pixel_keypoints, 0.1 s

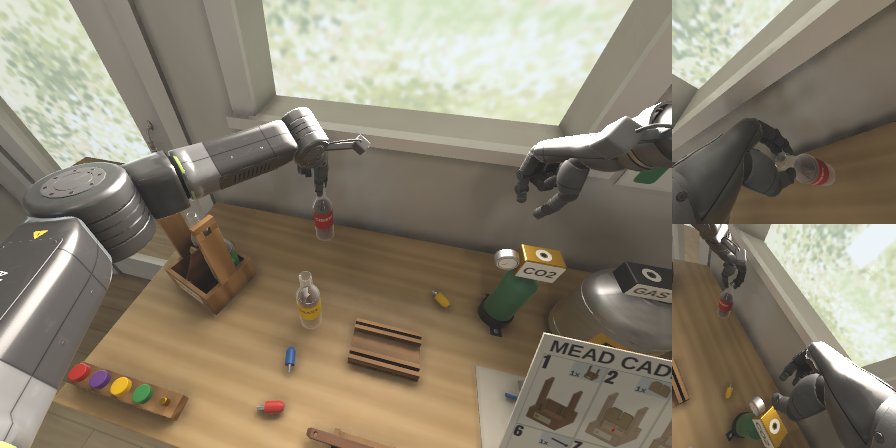R 303 -33 439, 0 69 72, -26 -70 67, 11, tips 15 29 124, 15 65 126, 6 44 74, -10 40 66, -22 39 60. L -39 -90 697, 0 69 72, -2 72 -69, 16, tips 15 -31 124, 24 -62 125, 6 -62 125, -10 -41 57, -21 -41 52. Base. Head -5 46. Camera 655, 0 -69 -72

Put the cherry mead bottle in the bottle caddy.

R741360497699475502687459495t500501500i500500500m500500500r500500500l500500500 L465346433469423448470415435t502481494i499509497m500509496r500500500l500500500 B500500500
